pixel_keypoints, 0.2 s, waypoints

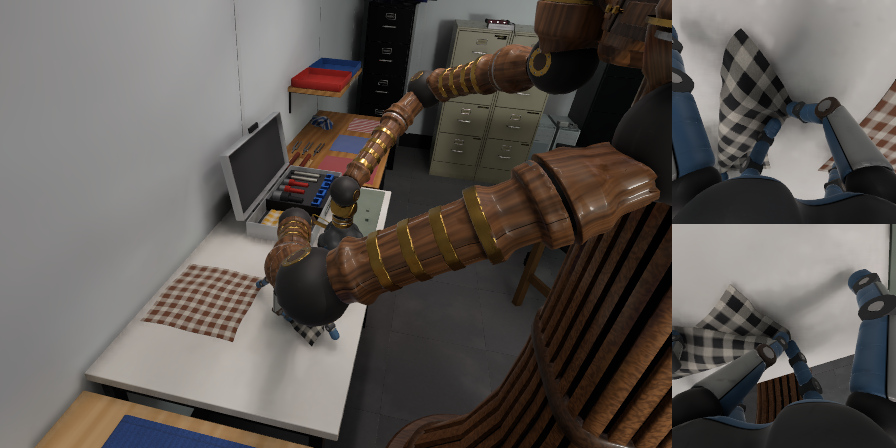R 8 150 1249, -6 85 53, 99 -2 15, 0, tips 0 -3 181, 115 0 177, -2 15 183, -115 0 177. L -115 240 1117, -6 85 53, -65 37 -67, 18, tips 0 19 178, 146 0 157, 0 -19 179, -142 0 161. Base. Camera 1640, 6 -85 -53

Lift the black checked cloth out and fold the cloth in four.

R504523500498572500505571500t500525485i500500500m502461473r499500499 L459579504454633507462626501t500497500i500500500m500504500r495500496 B500500500
